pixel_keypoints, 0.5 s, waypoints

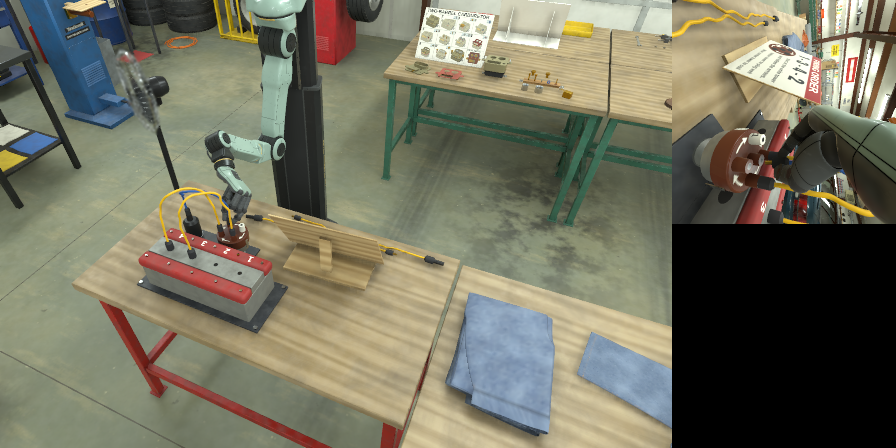R -356 -21 1528, -30 95 2, 89 29 -37, 2, tips 17 41 148, 22 72 150, 8 54 76, -14 52 68. Base. Camera 1186, -2 -74 -67

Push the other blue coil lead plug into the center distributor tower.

R402439507392490502396491504t507534485i505466484m500499501r500500500 B500500500
